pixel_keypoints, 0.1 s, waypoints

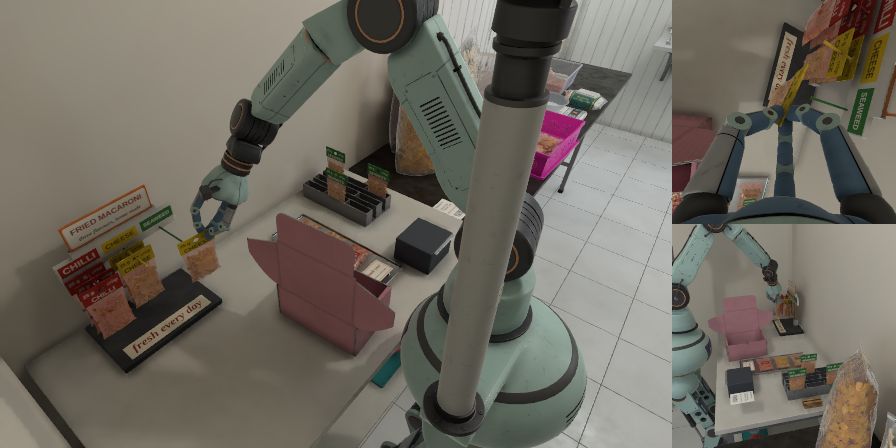R -269 14 922, -46 82 34, -63 -57 53, 0, tips 0 -8 147, 7 5 146, -5 5 146. Base. Camera 837, 1 -78 -62

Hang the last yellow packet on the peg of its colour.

R378447486360526484355517484t501511494i492494494m510492493 B500500500
